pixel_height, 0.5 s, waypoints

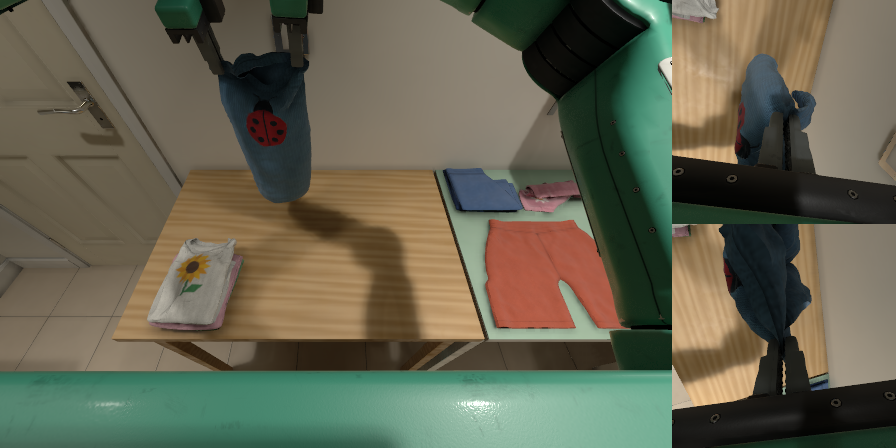R -67 205 520, -5 97 24, 1 -24 97, 4. L -213 220 523, 3 97 24, 2 -24 97, 4. Base. Head 0 53. Camera 692, 0 80 60, 100 0 0

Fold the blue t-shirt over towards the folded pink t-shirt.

R297054488500500500496 L216063473500500500498 B463560501 E499500
